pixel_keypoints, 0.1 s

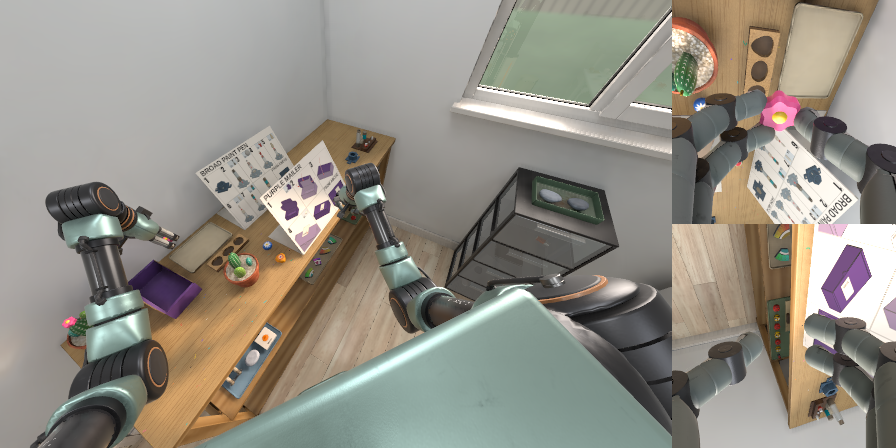R 42 -57 788, -10 23 97, -85 -52 4, 27, tips 0 -23 145, 12 21 146, -12 22 146. L -483 38 632, -11 32 94, -91 -41 4, 14, tips 0 15 145, 12 -19 146, -12 -13 146. Base. Head -22 51. Camera 819, 0 -62 -78

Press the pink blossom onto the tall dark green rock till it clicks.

R516456496516480497504469497t500500500i500500500m500500500 L296501498325518498330522499t500480491i500516494m500513495 B500501501
